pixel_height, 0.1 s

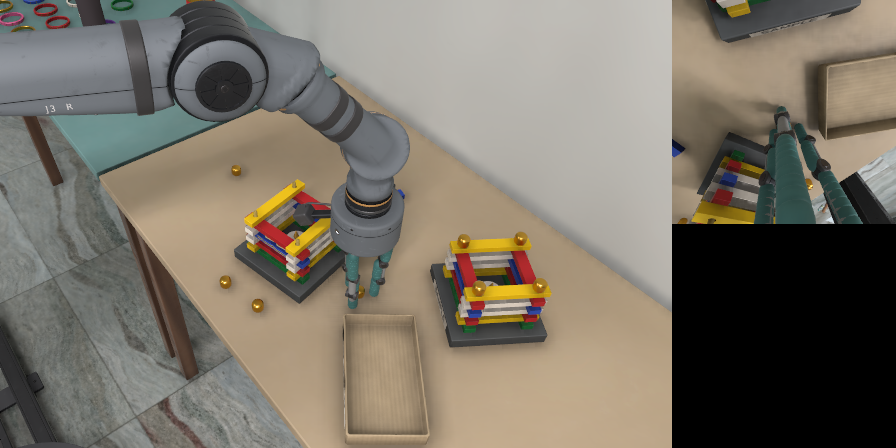R 65 745 557, 1 100 0, 57 0 -82, 33. Camera 760, 3 73 68, 100 -4 0

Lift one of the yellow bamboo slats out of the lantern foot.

R358288016500500500509
